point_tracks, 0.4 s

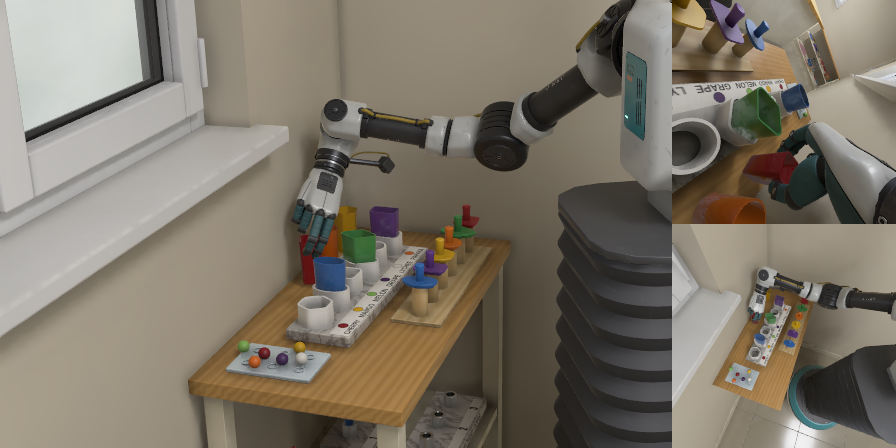R -44 40 2030, -33 88 33, -2 34 -94, 36, tips 15 20 124, 24 71 125, 6 71 125, -10 40 61, -21 40 55. Base. Camera 809, -5 -94 -34
0: (332.9, 186.7, 1.991)
1: (312.0, 239.3, 2.057)
2: (310.9, 250.3, 2.004)
3: (0.015, 0.020, 0.124)
4: (0.024, 0.071, 0.125)
5: (0.006, 0.071, 0.125)
6: (-0.010, 0.040, 0.061)
7: (-0.021, 0.040, 0.055)
base: (0.000, 0.000, 0.000)

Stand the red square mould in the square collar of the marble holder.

0: (334.7, 158.8, 1.956)
1: (315.8, 212.9, 2.022)
2: (310.8, 220.6, 1.984)
3: (0.016, 0.032, 0.122)
4: (0.023, 0.063, 0.124)
5: (0.006, 0.066, 0.124)
6: (-0.010, 0.041, 0.058)
7: (-0.021, 0.040, 0.052)
